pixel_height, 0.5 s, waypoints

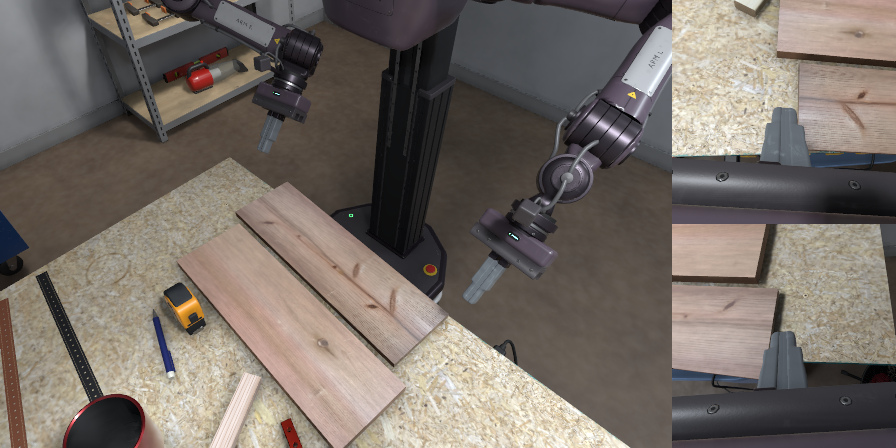R -148 605 756, -38 70 -60, -80 8 60, 0. L 206 590 385, -54 72 -44, -65 -2 76, 0. Camera 705, 0 75 67, 100 0 0

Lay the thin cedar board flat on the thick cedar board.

R266150086506519501500 L469310086501501500501
